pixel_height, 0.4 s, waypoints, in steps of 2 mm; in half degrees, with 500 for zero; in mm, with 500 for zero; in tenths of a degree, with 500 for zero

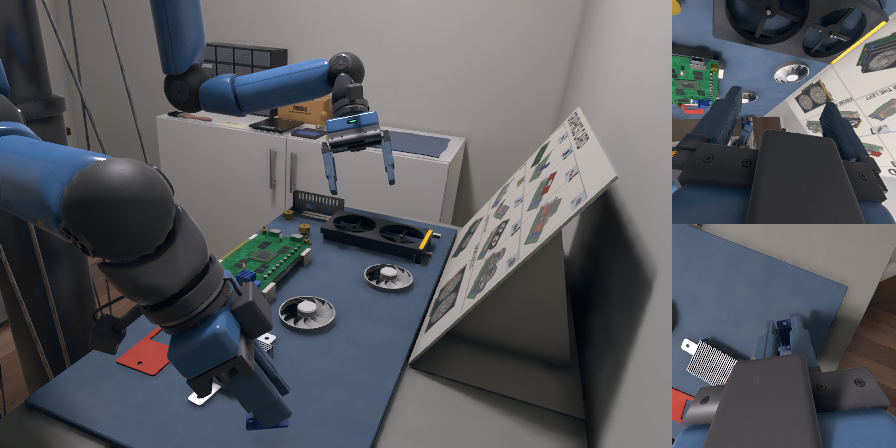R -40 332 335, 49 87 8, 16 0 -99, 18. L 63 268 797, 18 77 -62, 96 -26 -5, 94. Base. Camera 1253, 2 41 91, 100 -6 0

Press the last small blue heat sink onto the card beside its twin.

R242301469500530499482 L361181493500500500500 B500500500
